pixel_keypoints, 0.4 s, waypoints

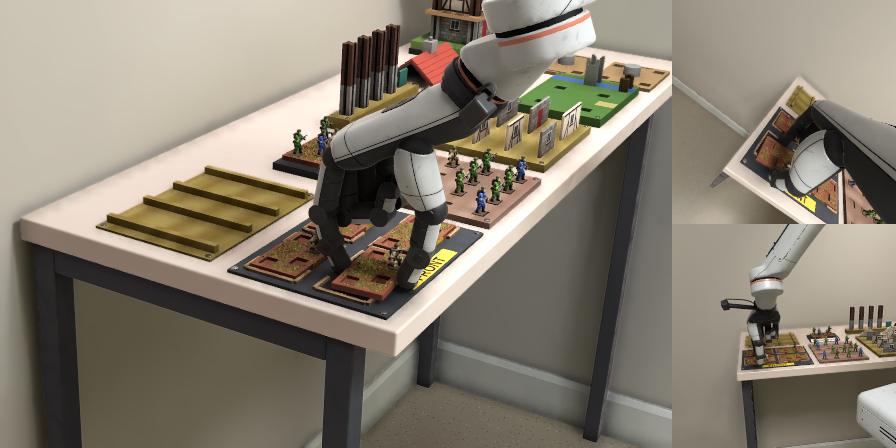R 38 38 1116, -4 92 40, -91 -20 37, 29, tips 21 31 176, 22 102 177, 9 61 97, -14 57 86, -30 57 77. Camera 501, 5 -92 -40

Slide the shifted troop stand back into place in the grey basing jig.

R539385500548560502517549498t501507499i500495500m500501496r499501496l500501498
